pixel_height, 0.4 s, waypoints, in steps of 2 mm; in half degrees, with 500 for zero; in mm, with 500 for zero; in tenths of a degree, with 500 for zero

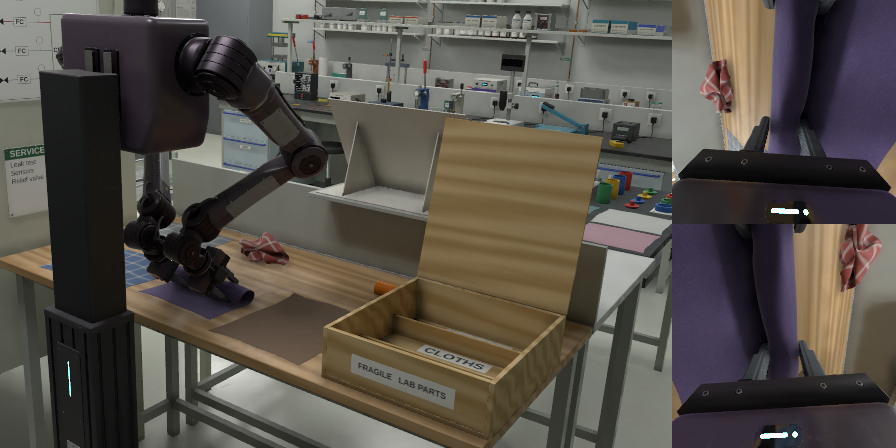R -241 662 1676, 42 68 59, 39 -73 56, 41. L -354 661 1757, 42 69 59, -40 73 -56, 41. Base. Camera 1544, 1 28 96, 100 -4 0

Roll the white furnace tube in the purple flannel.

R227287442500500500515 L188274442500500500515 B500500500
